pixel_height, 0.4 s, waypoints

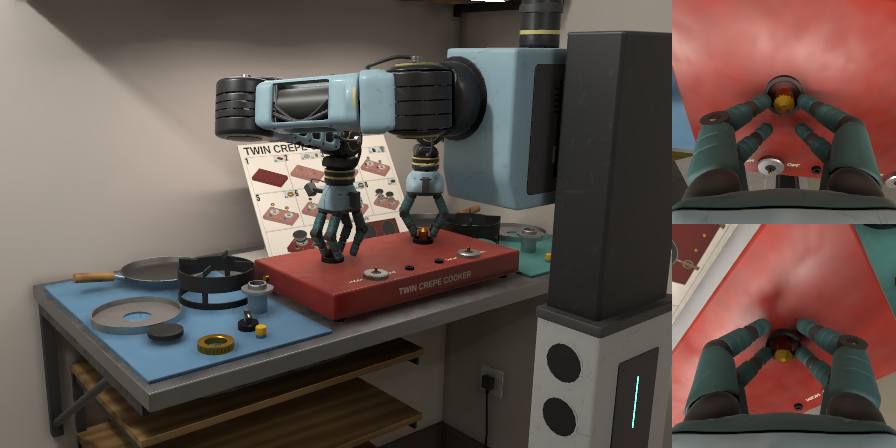R 198 377 1553, 1 100 0, 100 -1 -10, 26, tips 19 -22 131, 19 21 131, -19 22 131, -19 -22 131. L 9 378 1373, 0 100 -1, 69 0 73, 26, tips 19 21 131, 19 -21 131, -19 -21 131, -19 21 131. Base. Camera 464, 0 23 97, 100 -1 0

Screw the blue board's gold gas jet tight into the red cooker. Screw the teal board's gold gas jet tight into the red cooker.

R415228087500376501501t500500500i500500500m500501500r500500500 L341246086500375501499t500500500i500500500m500500500r500500500 B500500500
